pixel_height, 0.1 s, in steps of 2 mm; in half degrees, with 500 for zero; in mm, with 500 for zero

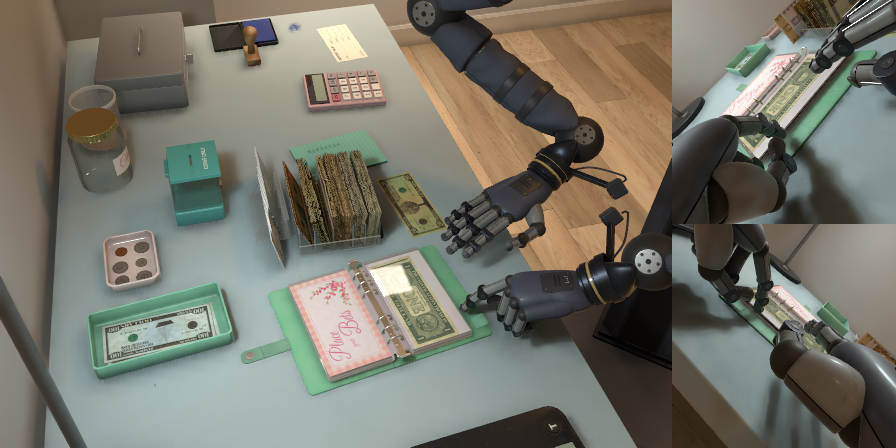R 246 822 776, -31 92 -23, -75 -39 -53, 41, tips 55 91 68, 27 144 97, 4 151 105, -17 145 97, -38 124 85. L 241 815 629, -27 96 2, 96 27 -7, 0, tips 33 -78 94, 29 -110 121, 5 -40 64, -10 -37 58, -22 -38 54. Camera 1566, 0 70 72, 100 1 0

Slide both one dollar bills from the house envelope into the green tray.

R493252372500500500501t501500500i500501500m500499500l500500500 L504325375501503506500t500500500i500500500m500500501r500500500l501501500
